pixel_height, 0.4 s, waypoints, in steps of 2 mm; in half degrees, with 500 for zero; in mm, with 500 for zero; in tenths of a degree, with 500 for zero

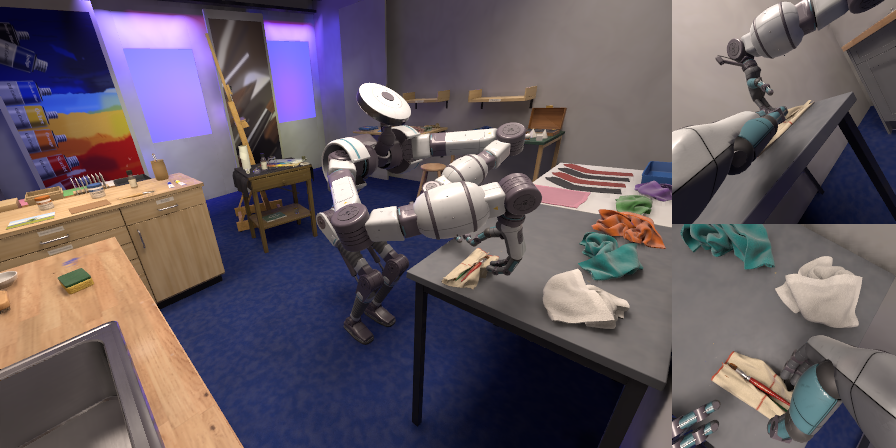R 424 514 837, -41 67 61, 55 72 -42, 66, tips 21 15 153, 30 101 155, 5 101 155. L 397 611 1077, 8 91 -41, -17 42 89, 35, tips 73 -128 92, 37 -177 119, 6 -189 126. Base. Camera 1407, -3 41 91, 100 8 0

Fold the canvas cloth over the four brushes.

R472253465481502452499t500500500i500500500m500500500 L452252399499500500499t500500500i500500500 B500500500
